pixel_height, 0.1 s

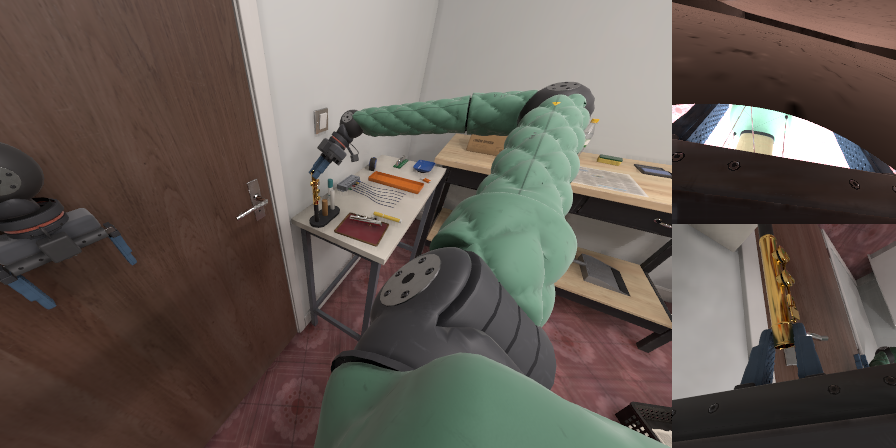R -75 334 736, -63 71 -31, 44 0 -90, 21. L -455 334 274, 0 100 0, 56 0 83, 110. Camera 555, 0 60 80, 100 0 0

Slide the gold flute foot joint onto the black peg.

R314177205500500500492 L091277220500500500500
